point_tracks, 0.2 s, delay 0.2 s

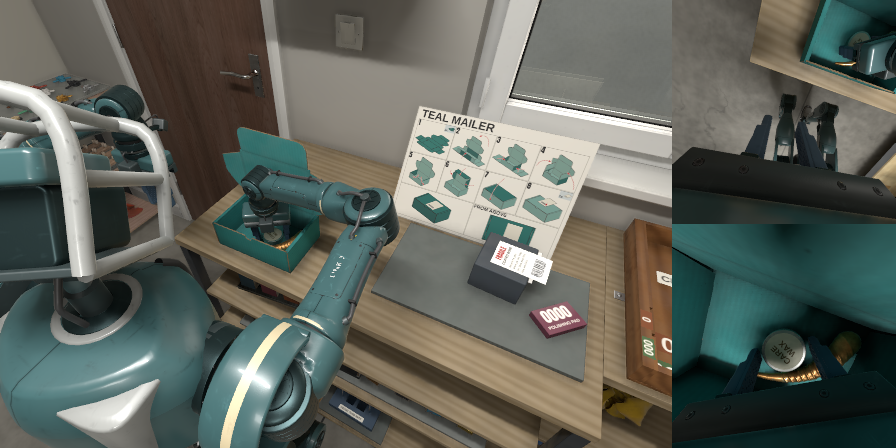R -169 31 967, 0 58 81, 100 -7 5, 66. L -375 -52 779, 3 74 67, 92 25 -31, 34. Base. Camera 701, -2 -73 -69
0: (264.5, 206.6, 0.870)
1: (255.5, 235.6, 0.965)
2: (287.8, 233.3, 0.969)
10: (138.8, 149.9, 0.698)
11: (170.3, 201.6, 0.770)
12: (151.1, 195.9, 0.787)
base: (0.000, 0.000, 0.000)

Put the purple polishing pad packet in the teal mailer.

0: (266.6, 182.4, 0.810)
1: (248.7, 216.4, 0.905)
2: (299.1, 212.9, 0.911)
10: (138.7, 150.0, 0.698)
11: (170.2, 201.7, 0.770)
12: (151.0, 196.0, 0.787)
